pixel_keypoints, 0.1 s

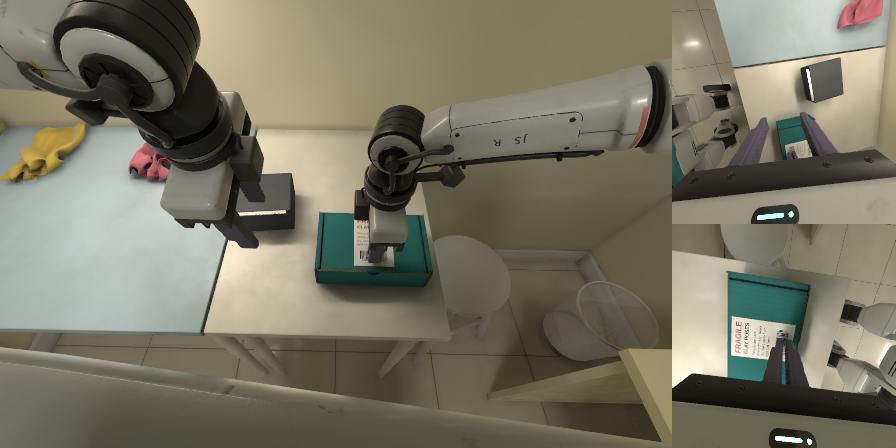R 72 55 550, 0 58 81, -3 81 -58, 6. L -119 -8 417, 1 39 92, 4 -92 39, 60. Base. Head 7 55. Camera 565, 0 -57 -82

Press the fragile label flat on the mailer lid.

R546490516536535517537557511 L384419500 B500500500
